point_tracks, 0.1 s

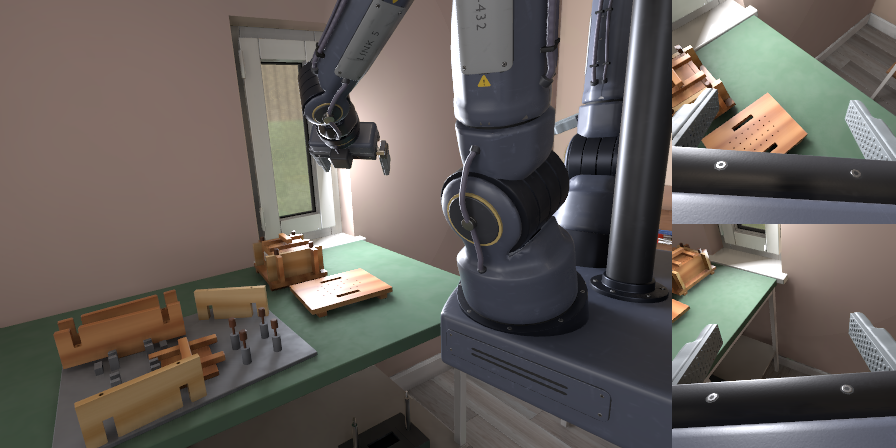R 546 -238 925, -72 27 64, 56 -31 76, 110. L 38 -112 714, 25 32 91, 95 9 -29, 110. Base. Camera 376, -8 -97 -24
0: (606.5, 106.6, 0.848)
1: (546.9, 132.3, 0.876)
2: (552.8, 126.3, 0.975)
10: (340.2, 131.9, 0.604)
11: (387.6, 167.2, 0.695)
12: (323.4, 164.2, 0.733)
base: (0.000, 0.000, 0.000)

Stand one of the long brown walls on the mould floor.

0: (606.6, 106.7, 0.849)
1: (547.1, 132.4, 0.876)
2: (552.9, 126.4, 0.975)
10: (334.6, 135.0, 0.604)
11: (372.4, 169.4, 0.701)
12: (328.1, 167.2, 0.727)
